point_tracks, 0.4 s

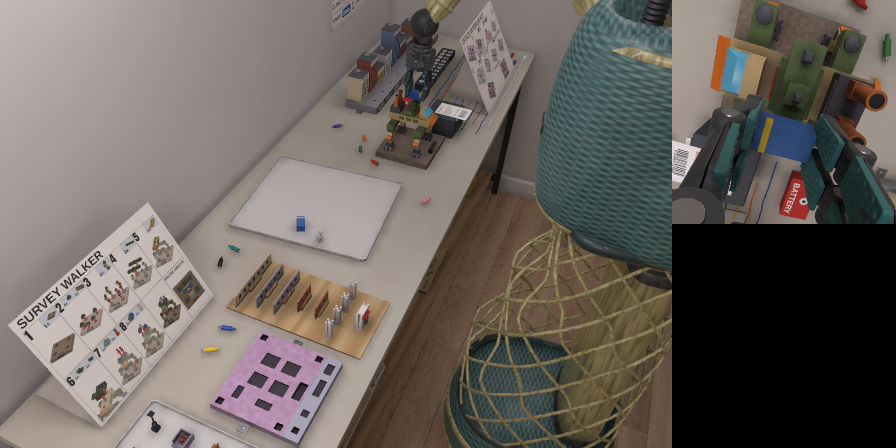R 267 -436 1993, -1 75 66, -90 -29 32, 43. Base. Camera 1188, 1 -75 -66
0: (419.9, 56.5, 1.914)
1: (425.4, 92.7, 1.983)
2: (407.2, 88.3, 2.003)
base: (0.000, 0.000, 0.000)

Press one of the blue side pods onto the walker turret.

0: (419.7, 56.6, 1.913)
1: (423.8, 92.4, 1.983)
2: (408.4, 88.8, 2.001)
